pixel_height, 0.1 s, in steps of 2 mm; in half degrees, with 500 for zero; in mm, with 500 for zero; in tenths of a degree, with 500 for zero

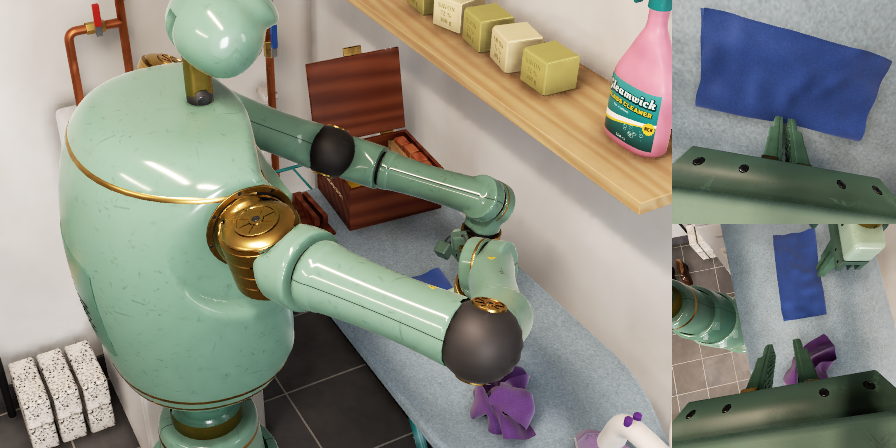R 183 1007 1140, -9 90 43, 89 -12 44, 26. L 226 1123 1347, -11 99 -6, -37 1 93, 6. Base. Camera 2016, -1 58 82, 100 1 0

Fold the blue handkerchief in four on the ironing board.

R458325504 L466295449500500499515
